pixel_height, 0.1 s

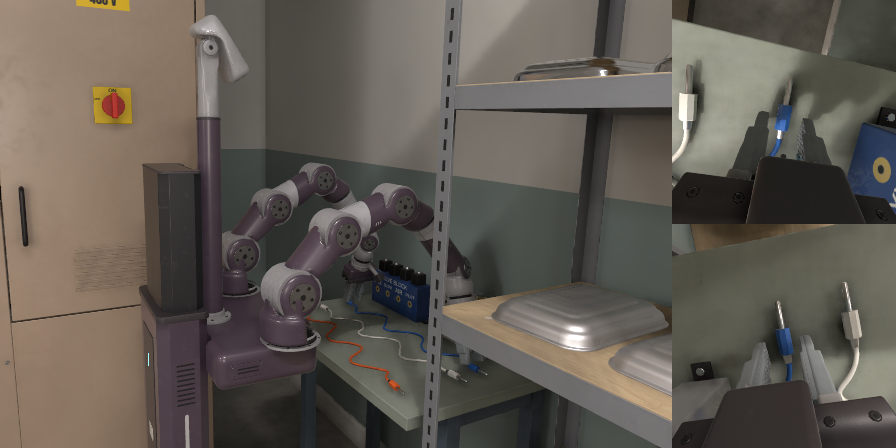R 351 577 1321, 18 94 -28, -86 1 -51, 33. L 67 574 1791, -18 94 29, 86 0 52, 32. Base. Camera 607, 0 18 98, 100 -2 0

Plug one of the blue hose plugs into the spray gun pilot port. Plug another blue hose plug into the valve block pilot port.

R471361020500500500500 L350299020500500500500 B500500500
